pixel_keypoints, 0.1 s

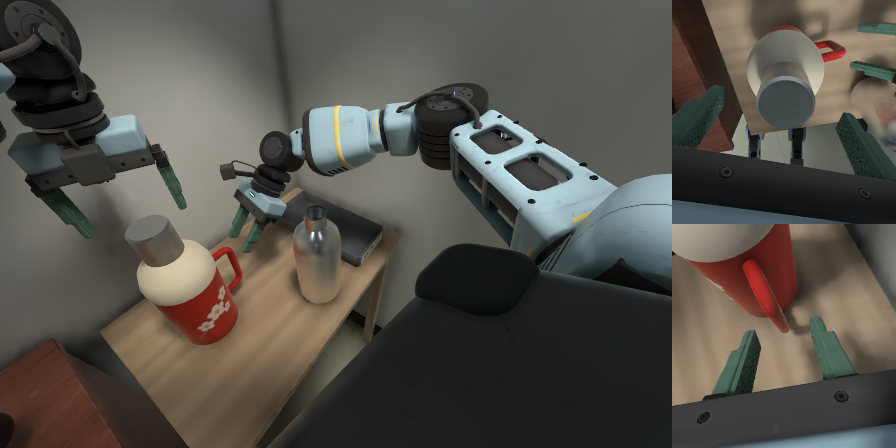R -207 34 571, -48 85 21, -68 -51 53, 47. L -284 -16 371, 0 72 69, 86 -35 37, 105. Base. Camera 566, 0 -72 -70

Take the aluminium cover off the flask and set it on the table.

R428459516412543516398518515 L242360499 B500500500
